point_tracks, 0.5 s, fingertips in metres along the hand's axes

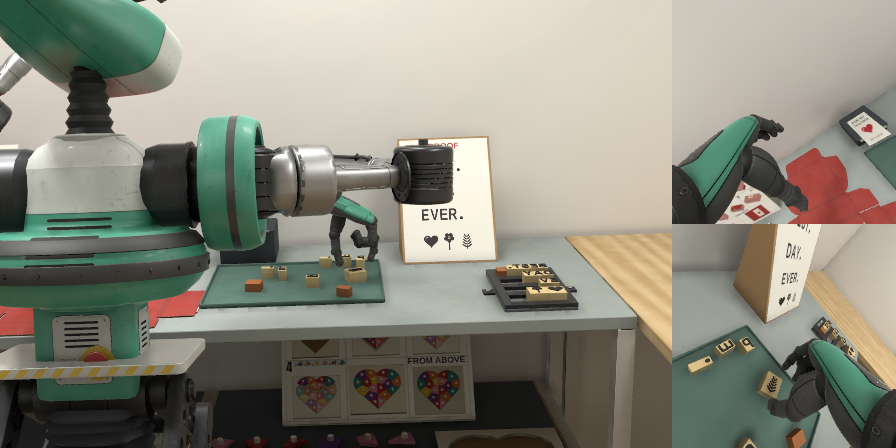R 39 65 1764, 3 97 24, 95 -10 30, 32, tips 15 14 125, 15 79 125, 6 43 74, -10 40 66, -22 39 60. L -400 -279 1771, 4 97 25, -1 25 -97, 96, tips 15 12 123, 21 -106 124, 4 -106 125, -13 -107 122, -28 -104 102. Base. Camera 551, -4 -97 -25
0: (353.1, 196.7, 1.735)
1: (342.3, 257.7, 1.756)
2: (367.1, 254.6, 1.771)
3 thumb: (0.015, 0.014, 0.125)
4 index: (0.015, 0.079, 0.125)
5 middle: (0.006, 0.043, 0.074)
6 ring: (-0.010, 0.040, 0.066)
7 little: (-0.022, 0.039, 0.060)
10: (127.2, 20.0, 1.741)
11: (126.3, 84.9, 1.715)
12: (139.6, 79.3, 1.827)
13 thumb: (0.015, 0.012, 0.123)
14 index: (0.021, -0.106, 0.124)
15 middle: (0.004, -0.106, 0.125)
16 ring: (-0.013, -0.107, 0.122)
17 little: (-0.028, -0.104, 0.102)
base: (0.000, 0.000, 0.000)

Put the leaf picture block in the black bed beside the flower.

0: (352.1, 206.6, 1.742)
1: (344.6, 267.0, 1.765)
2: (363.9, 264.4, 1.777)
3 thumb: (0.015, 0.024, 0.124)
4 index: (0.016, 0.071, 0.125)
5 middle: (0.006, 0.043, 0.073)
7 little: (-0.021, 0.040, 0.059)
10: (127.2, 20.1, 1.742)
11: (126.4, 85.0, 1.715)
12: (139.6, 79.5, 1.828)
